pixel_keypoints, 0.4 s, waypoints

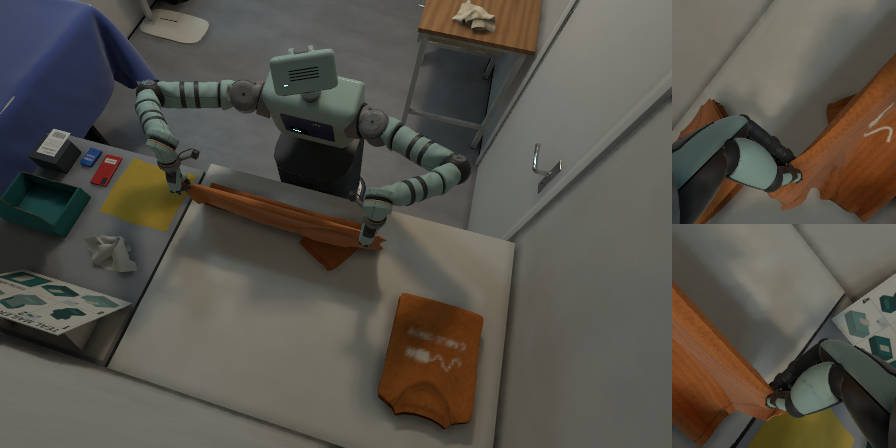R -490 -125 1287, 10 5 99, -26 96 -2, 0, tips 12 30 105, 18 41 105, 3 42 105. L 95 36 1218, 11 4 99, 26 -96 1, 0, tips 13 -31 105, 18 -42 105, 3 -42 106. Base. Camera 1315, 1 -42 -91

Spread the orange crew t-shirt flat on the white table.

R332446508351451508350459507t507543472i495471481m502485491 L525530509528524508526533509t507458472i496529482m502515491 B501500500
